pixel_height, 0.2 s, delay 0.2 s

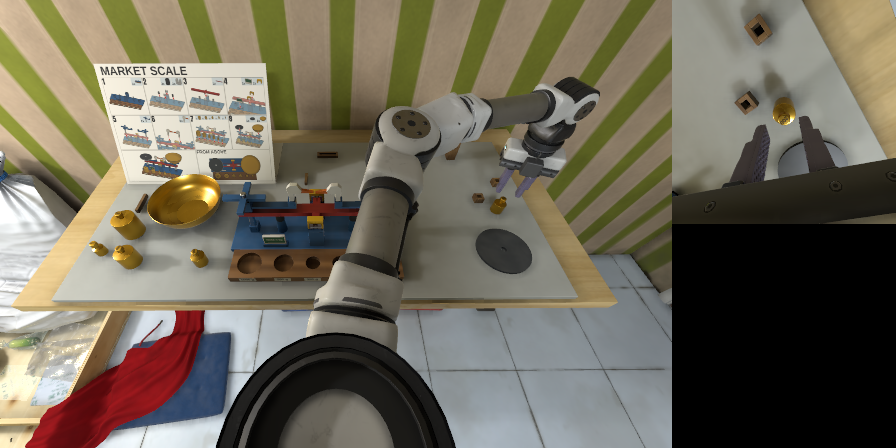R 423 494 493, 0 100 0, 93 0 -37, 33. Base. Head 0 52. Camera 585, 0 79 61, 100 0 0

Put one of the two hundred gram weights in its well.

R505194069500500500500 E500500
